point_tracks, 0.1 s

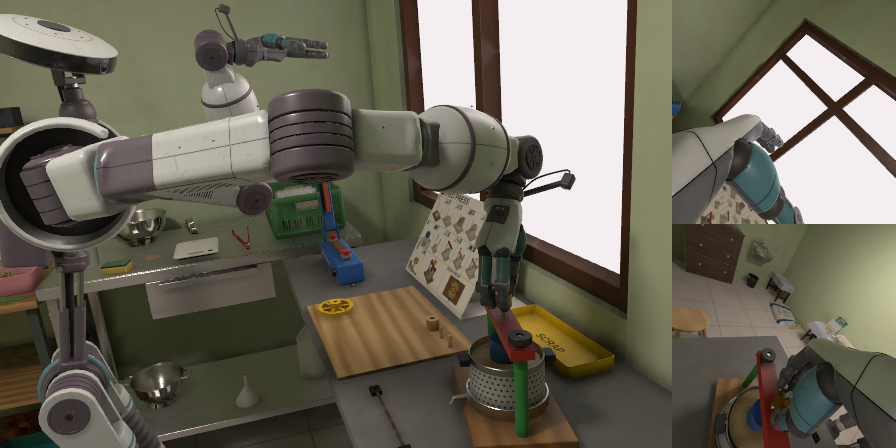R 299 126 952, 11 95 28, -60 29 -75, 32, tips 21 31 153, 34 84 155, 9 83 154. L -64 -449 1360, 93 16 -33, -36 25 -90, 119, tips 21 14 152, 30 -130 154, 6 -130 154. Base. Camera 631, -11 -96 -26
0: (501.0, 229.5, 0.918)
1: (507.5, 287.9, 0.971)
2: (496.8, 299.1, 0.933)
3: (0.021, 0.031, 0.153)
4: (0.034, 0.084, 0.155)
5: (0.009, 0.083, 0.154)
10: (268.1, 44.6, 1.399)
11: (298.5, 45.7, 1.297)
12: (320.5, 48.0, 1.422)
13: (0.021, 0.014, 0.152)
14: (0.030, -0.130, 0.154)
15: (0.006, -0.130, 0.154)
base: (0.000, 0.000, 0.000)

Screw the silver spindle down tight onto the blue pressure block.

0: (501.0, 229.3, 0.918)
1: (507.5, 287.7, 0.971)
2: (496.8, 299.0, 0.932)
3: (0.021, 0.031, 0.154)
5: (0.009, 0.084, 0.154)
10: (268.1, 44.5, 1.399)
11: (298.4, 45.6, 1.297)
12: (320.4, 47.9, 1.422)
13: (0.021, 0.013, 0.152)
